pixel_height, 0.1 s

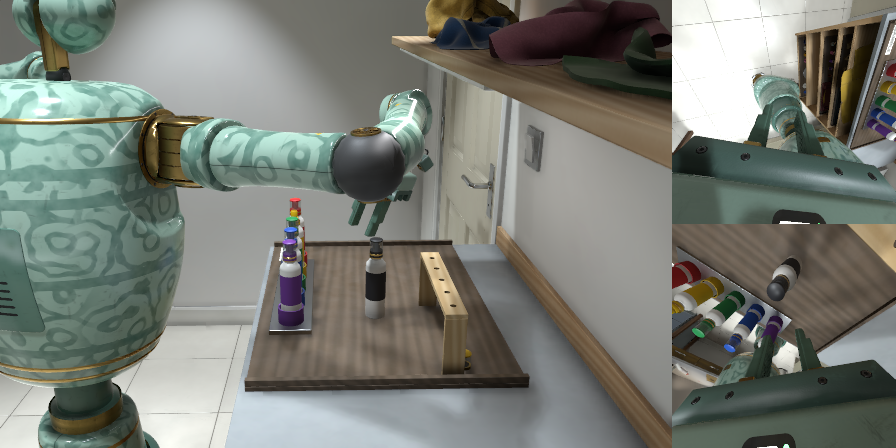R 48 358 1050, -34 94 4, 68 27 -68, 32. L -591 321 1374, 25 97 -8, 91 -26 -32, 31. Base. Camera 570, 0 32 95, 100 0 0

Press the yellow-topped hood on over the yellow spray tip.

R397229209492513503500 L076163250
